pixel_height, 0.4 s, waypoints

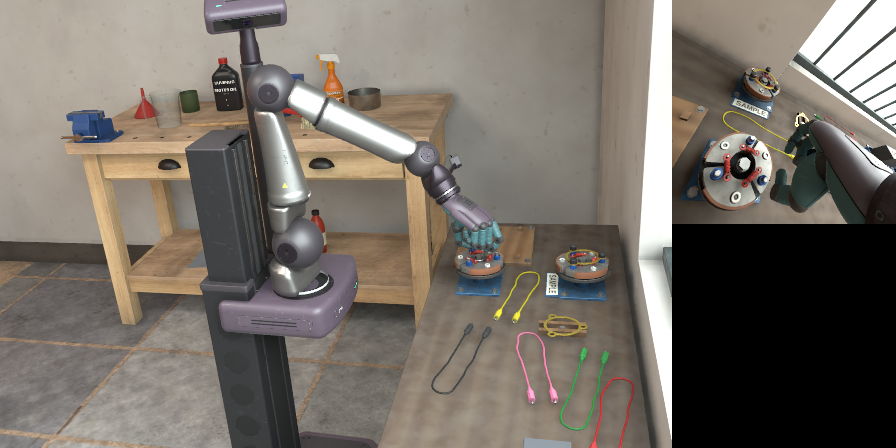R 234 729 1486, 0 100 -1, 83 0 -56, 13, tips 17 27 106, 17 67 108, 7 43 72, -10 41 63, -21 39 57. Base. Camera 829, -4 39 92, 99 10 0

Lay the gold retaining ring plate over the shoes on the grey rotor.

R546271108501477500501t500500500i499500500m500501502r500500503l500500503 B500500500
